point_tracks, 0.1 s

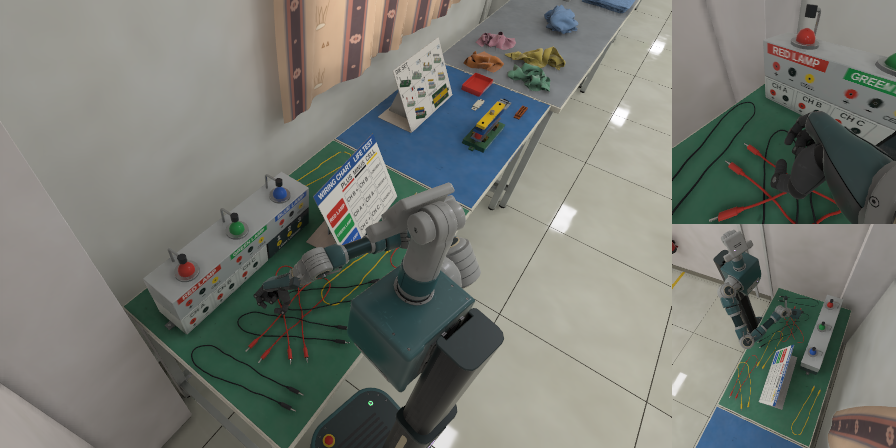R -196 259 1282, -22 91 34, -92 -31 24, 13, tips 17 27 107, 17 67 108, 6 43 74, -10 41 66, -21 39 60. Base. Camera 1249, 5 -65 -76
0: (276.1, 275.0, 1.240)
1: (274.2, 312.2, 1.278)
2: (264.3, 308.2, 1.285)
3: (0.017, 0.027, 0.107)
4: (0.017, 0.067, 0.108)
5: (0.006, 0.043, 0.074)
6: (-0.010, 0.041, 0.066)
7: (-0.021, 0.039, 0.060)
base: (0.000, 0.000, 0.000)

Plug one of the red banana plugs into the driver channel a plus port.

0: (266.2, 290.2, 1.239)
1: (267.2, 326.6, 1.279)
2: (256.7, 323.7, 1.283)
3: (0.017, 0.026, 0.107)
4: (0.017, 0.067, 0.107)
5: (0.006, 0.044, 0.075)
